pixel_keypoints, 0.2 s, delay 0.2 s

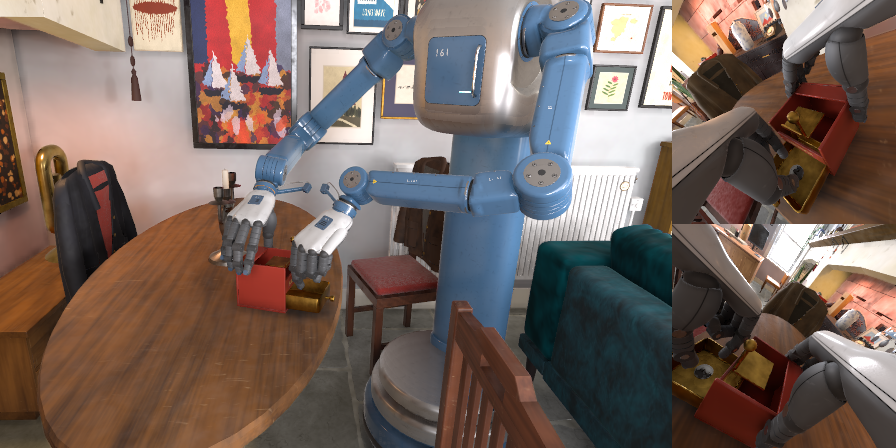R -212 102 1216, -7 99 12, -24 10 -97, 130, tips 22 -9 177, 30 147 178, 6 138 179, -18 136 172, -39 138 151. L -71 144 1190, -11 91 39, 69 -21 69, 19, tips 21 -39 177, 21 -95 178, 9 -62 105, -14 -57 94, -30 -55 85. Camera 583, 3 -95 -31

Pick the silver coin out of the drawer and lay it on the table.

R423490499430549495410564507t500520504i499483504m500487499r500500500l500500500 L477524501479581503466590498t500500500i500499500m500500500r500500500l500500500
